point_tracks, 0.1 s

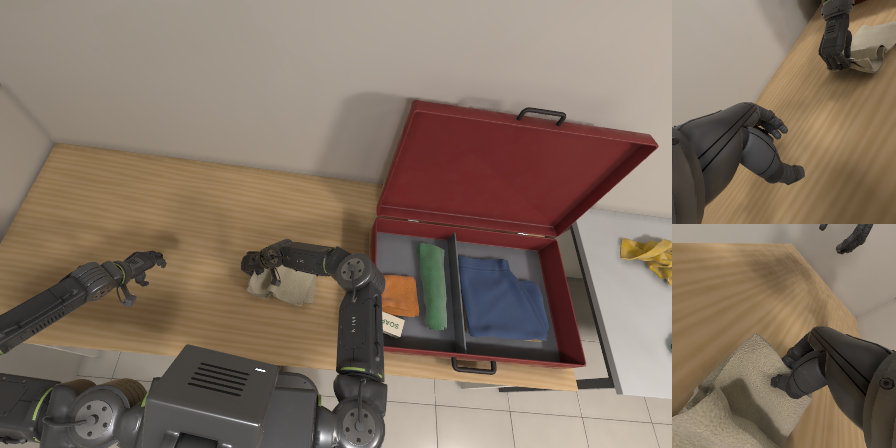R -272 162 1159, -11 45 89, -99 -11 -6, 0, tips 12 27 104, 17 38 104, 3 39 105, -11 39 103, -23 40 92. L -516 141 996, -12 44 89, -48 76 -44, 50, tips 12 -8 104, 17 -71 105, 3 -70 105, -11 -71 102, -23 -73 92. Base. Camera 1965, 12 -44 -89
0: (248.3, 259.2, 1.053)
1: (255.5, 272.4, 1.160)
2: (249.4, 271.8, 1.159)
3: (0.012, 0.027, 0.104)
4: (0.017, 0.038, 0.104)
5: (0.003, 0.039, 0.105)
6: (-0.011, 0.039, 0.103)
7: (-0.023, 0.040, 0.092)
10: (136.5, 257.8, 0.889)
11: (144.0, 283.1, 0.981)
12: (161.3, 262.9, 1.011)
13: (0.012, -0.008, 0.104)
14: (0.017, -0.071, 0.105)
15: (0.003, -0.070, 0.105)
16: (-0.011, -0.071, 0.102)
17: (-0.023, -0.073, 0.092)
base: (0.000, 0.000, 0.000)

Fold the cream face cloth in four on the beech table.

0: (250.2, 257.3, 1.039)
1: (256.9, 270.9, 1.146)
2: (250.7, 270.2, 1.144)
3: (0.017, 0.057, 0.090)
4: (0.015, 0.022, 0.096)
5: (0.004, 0.029, 0.100)
6: (-0.010, 0.038, 0.103)
7: (-0.023, 0.041, 0.092)
13: (0.013, -0.008, 0.104)
15: (0.003, -0.071, 0.105)
